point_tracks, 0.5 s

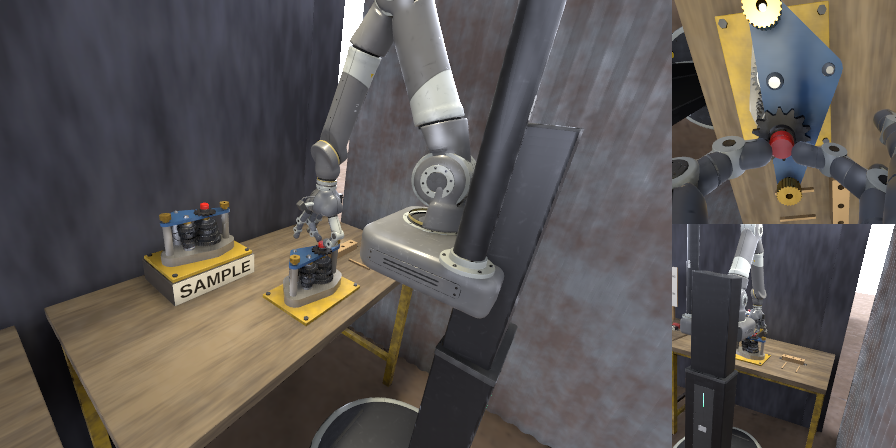R -44 57 951, -9 92 38, -66 -34 67, 17, tips 0 -23 158, 30 95 176, 0 17 161, -30 103 173. Base. Camera 589, 9 -92 -37
0: (323.9, 205.2, 0.906)
1: (324.6, 243.4, 0.939)
2: (317.3, 239.0, 0.964)
3: (0.000, -0.023, 0.158)
4: (0.030, 0.095, 0.176)
5: (0.000, 0.017, 0.161)
6: (-0.030, 0.103, 0.173)
base: (0.000, 0.000, 0.000)

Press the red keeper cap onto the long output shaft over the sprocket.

0: (323.9, 204.0, 0.905)
1: (325.5, 242.9, 0.935)
2: (316.4, 237.4, 0.965)
3: (0.000, -0.028, 0.158)
4: (0.030, 0.098, 0.175)
5: (0.000, 0.023, 0.160)
6: (-0.030, 0.106, 0.172)
